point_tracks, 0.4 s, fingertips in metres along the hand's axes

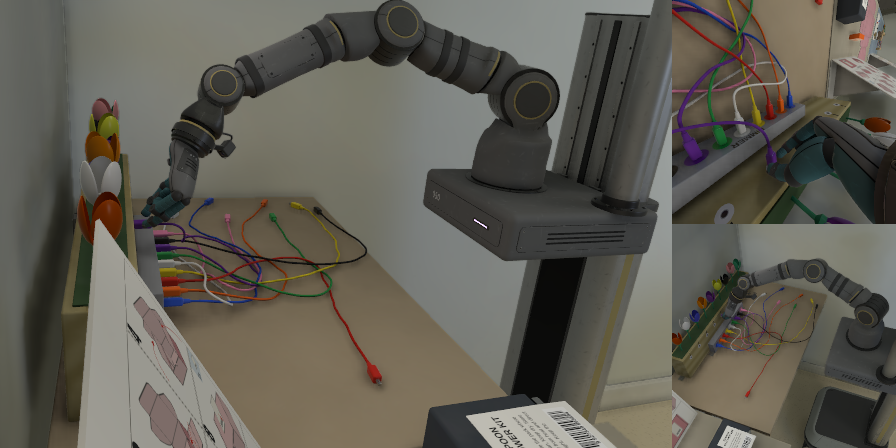R -276 -13 876, -76 61 22, 31 64 -71, 5, tips 14 28 104, 13 54 106, 6 38 52. Base. Camera 413, 10 -94 -33
0: (204.9, 162.2, 0.849)
1: (146.4, 208.9, 0.884)
2: (147.9, 219.4, 0.867)
3 thumb: (0.014, 0.028, 0.104)
4 index: (0.013, 0.054, 0.106)
5 middle: (0.006, 0.038, 0.052)
base: (0.000, 0.000, 0.000)

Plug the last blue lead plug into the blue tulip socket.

0: (211.9, 142.7, 0.848)
1: (162.6, 185.9, 0.908)
2: (159.8, 198.0, 0.885)
3 thumb: (0.014, 0.024, 0.104)
4 index: (0.012, 0.056, 0.105)
5 middle: (0.005, 0.037, 0.058)
